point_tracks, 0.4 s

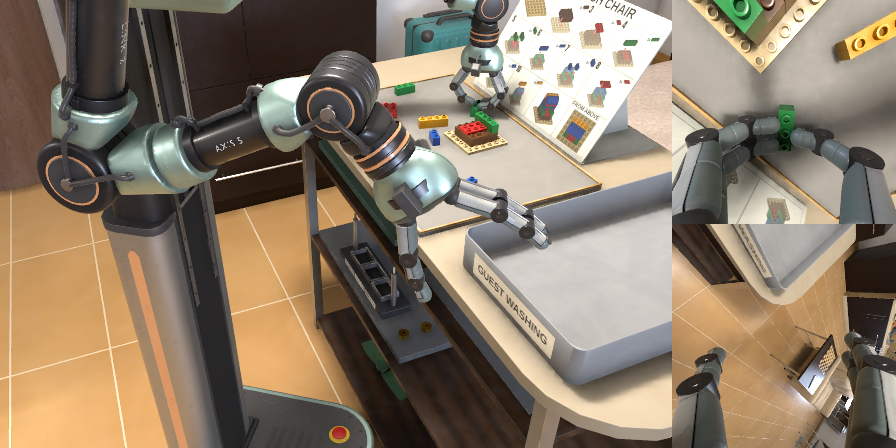R 152 41 734, 63 71 30, 75 -46 -48, 126, tips 0 -75 146, 12 74 147, -12 74 147. L 316 -263 1515, 3 81 59, -92 -21 34, 10, tips 0 15 129, 12 -12 131, -12 -12 130. Base. Camera 712, -3 -81 -59
0: (408.8, 179.8, 0.698)
1: (420.9, 288.9, 0.769)
2: (535.4, 229.9, 0.699)
3: (0.000, -0.075, 0.146)
4: (0.012, 0.074, 0.147)
5: (-0.012, 0.074, 0.147)
10: (481.4, 54.2, 1.444)
11: (469.7, 104.4, 1.520)
12: (482.9, 106.5, 1.510)
13: (0.000, 0.015, 0.129)
14: (0.012, -0.012, 0.131)
15: (-0.012, -0.012, 0.130)
base: (0.000, 0.000, 0.000)

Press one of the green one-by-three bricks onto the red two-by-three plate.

0: (408.6, 179.7, 0.698)
1: (420.7, 288.7, 0.769)
2: (535.2, 229.7, 0.699)
10: (482.0, 43.5, 1.426)
11: (472.3, 95.2, 1.500)
12: (481.1, 96.7, 1.493)
13: (0.000, 0.010, 0.126)
14: (0.012, -0.008, 0.128)
15: (-0.012, -0.009, 0.129)
